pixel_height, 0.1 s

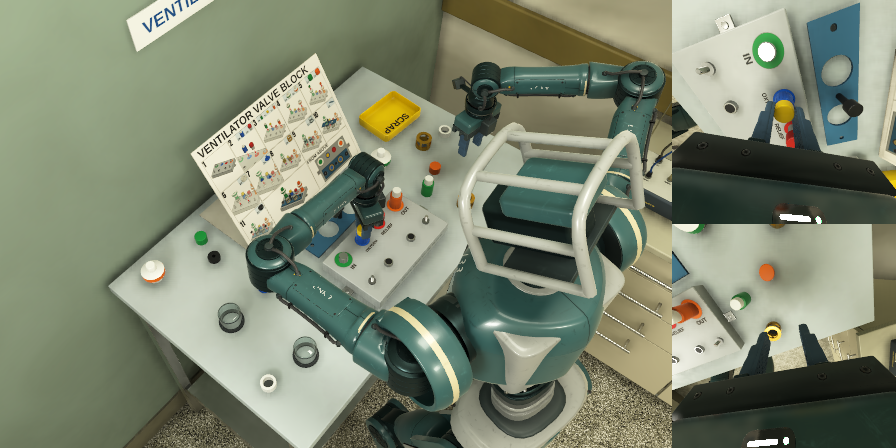R 318 1147 1038, 0 100 1, 75 -1 66, 41. L 56 1217 844, 0 100 -1, -36 0 93, 26. Base. Camera 1299, 0 82 58, 100 1 0

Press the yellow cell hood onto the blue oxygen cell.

R469145151 L362227082500500500489 B500500500
